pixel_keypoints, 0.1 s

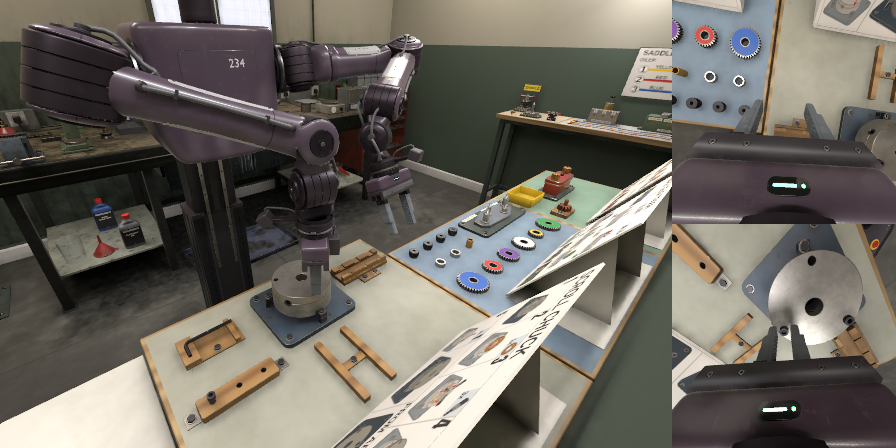R -40 118 635, -1 87 49, -7 -49 87, 19. L 154 0 755, 31 94 14, -73 33 -60, 60. Base. Camera 1375, 1 -87 -49

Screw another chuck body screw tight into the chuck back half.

R478510501483596504474580497 L549426500 B500500500
